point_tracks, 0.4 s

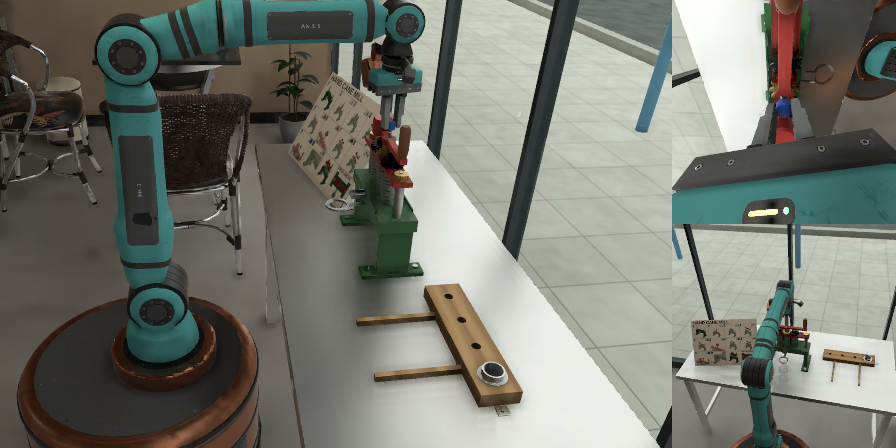R 125 -231 1367, -5 86 51, -90 18 -39, 21. Base. Camera 810, 5 -86 -50
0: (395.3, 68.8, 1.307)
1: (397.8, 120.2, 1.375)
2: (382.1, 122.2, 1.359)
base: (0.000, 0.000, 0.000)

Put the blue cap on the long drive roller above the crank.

0: (395.0, 70.1, 1.309)
1: (395.5, 121.8, 1.375)
2: (384.1, 123.3, 1.363)
